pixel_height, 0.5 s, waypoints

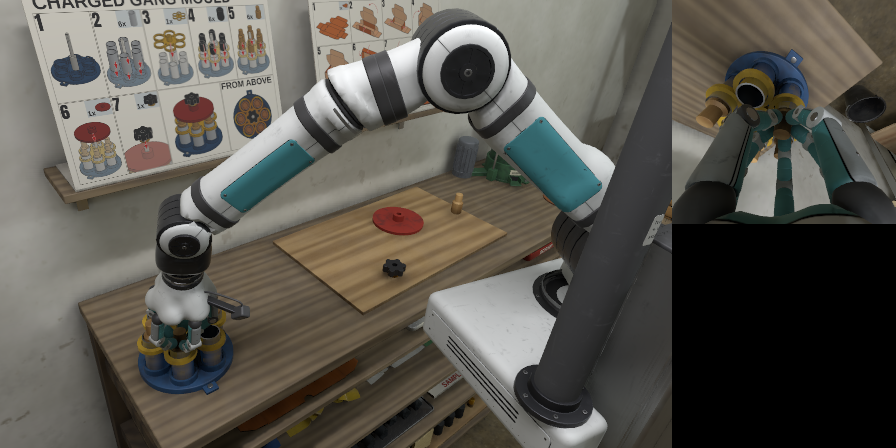R -220 612 623, -16 97 18, -93 -8 -37, 20, tips 0 -17 147, 16 -5 147, 9 14 147, -10 16 149, -19 -6 148. Base. Camera 723, 4 52 86, 100 -7 0

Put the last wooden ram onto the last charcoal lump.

R190305159500500500517t500492500i508497500m505507500r495506498l494498499 B500500500
